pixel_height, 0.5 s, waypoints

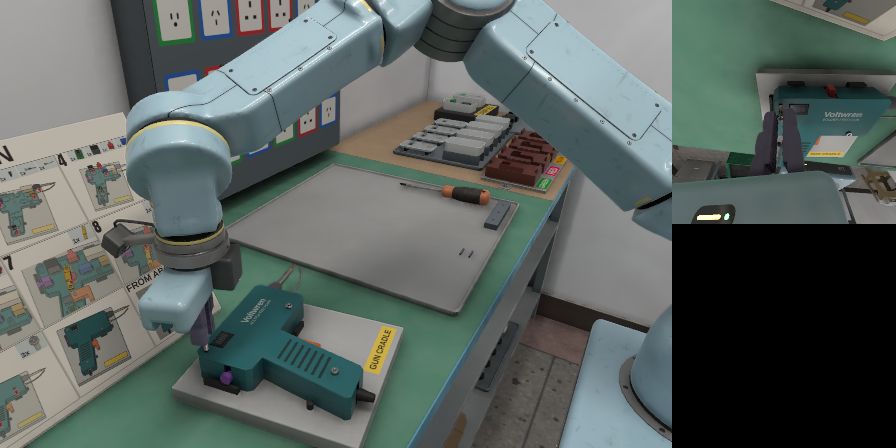R -135 332 402, 0 100 0, 12 0 99, 7. Base. Camera 414, 1 46 89, 100 -1 0

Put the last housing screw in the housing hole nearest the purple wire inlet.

R203328077500500500497 B500500500
